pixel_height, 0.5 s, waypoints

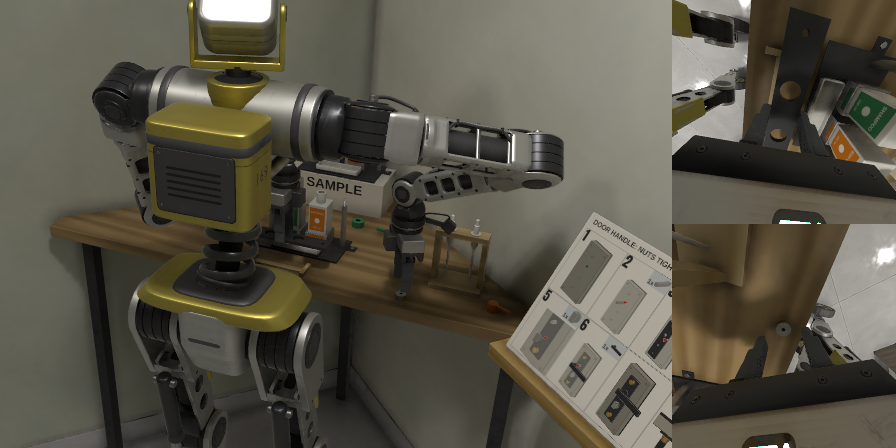R 177 799 1329, 0 100 0, 17 0 -99, 48. L -82 770 1463, 1 100 0, 35 0 94, 37. Base. Camera 848, 2 45 89, 100 -5 0

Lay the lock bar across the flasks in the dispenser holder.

R401278050 L303187158501499500463 B501500500
